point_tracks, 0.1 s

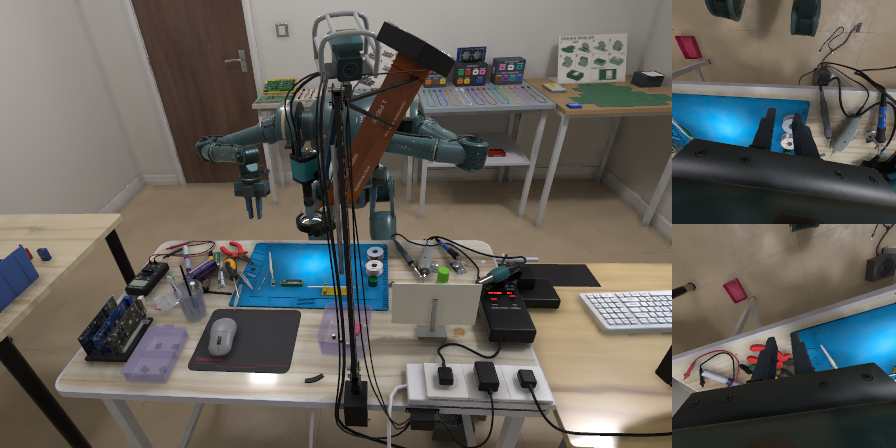R -277 -31 1334, 4 92 38, 98 4 -19, 20. L 105 -66 1260, 2 91 41, 96 10 -27, 24. Base. Camera 771, -6 -84 -54
0: (250.3, 180.4, 1.288)
1: (249.0, 213.9, 1.337)
2: (259.9, 214.3, 1.330)
10: (367.7, 166.8, 1.211)
11: (373.9, 203.2, 1.254)
12: (360.6, 202.1, 1.266)
base: (0.000, 0.000, 0.000)

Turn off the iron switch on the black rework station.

0: (250.3, 180.3, 1.288)
1: (249.0, 213.8, 1.337)
2: (260.0, 214.2, 1.330)
10: (367.8, 166.8, 1.211)
11: (374.1, 203.2, 1.254)
12: (360.8, 202.1, 1.266)
base: (0.000, 0.025, -0.017)
